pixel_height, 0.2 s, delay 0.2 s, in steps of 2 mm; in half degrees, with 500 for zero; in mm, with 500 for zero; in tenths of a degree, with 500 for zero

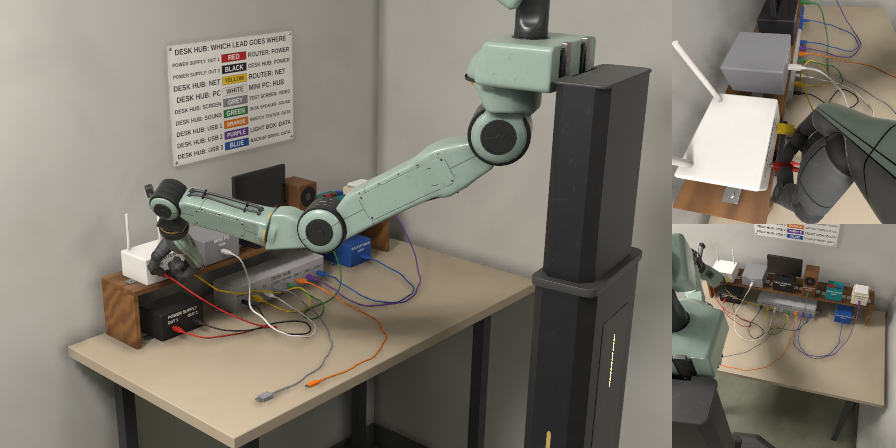R -406 810 2033, -58 80 16, 72 41 56, 0, tips 20 43 129, 25 67 132, 8 54 76, -14 52 67. Base. Camera 1760, 0 32 95, 100 0 0

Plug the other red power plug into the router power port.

R158275475499501501501t506524486i505476482m500500500r500500500 B500500500
